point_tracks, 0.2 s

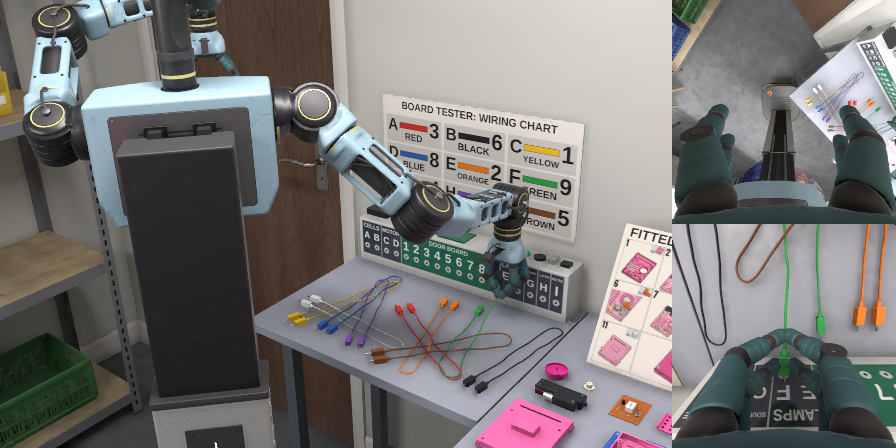R 384 149 1732, 5 91 41, -76 -23 60, 0, tips 19 -3 131, 19 6 132, -19 11 131, -19 -10 131. L -283 -303 1727, 5 91 40, 99 -9 8, 112, tips 19 66 131, 19 -66 131, -19 -66 131, -19 66 131. Base. Camera 936, -5 -91 -40
0: (506.0, 240.8, 1.683)
1: (507.8, 289.7, 1.726)
2: (499.9, 287.2, 1.738)
3: (0.019, -0.003, 0.131)
4: (0.019, 0.006, 0.132)
5: (-0.019, 0.011, 0.131)
6: (-0.019, -0.010, 0.131)
10: (203.7, 35.7, 1.679)
11: (239.3, 87.1, 1.732)
12: (180.8, 91.6, 1.722)
13: (0.019, 0.066, 0.131)
14: (0.019, -0.066, 0.131)
15: (-0.019, -0.066, 0.131)
16: (-0.019, 0.066, 0.131)
base: (0.000, 0.000, 0.000)

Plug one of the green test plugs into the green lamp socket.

0: (506.5, 248.5, 1.693)
1: (508.6, 296.9, 1.736)
2: (500.7, 294.4, 1.748)
3: (0.019, 0.026, 0.110)
4: (0.019, -0.035, 0.096)
5: (-0.019, -0.029, 0.101)
6: (-0.019, 0.029, 0.101)
10: (203.5, 35.7, 1.679)
11: (239.0, 87.1, 1.732)
12: (180.6, 91.6, 1.722)
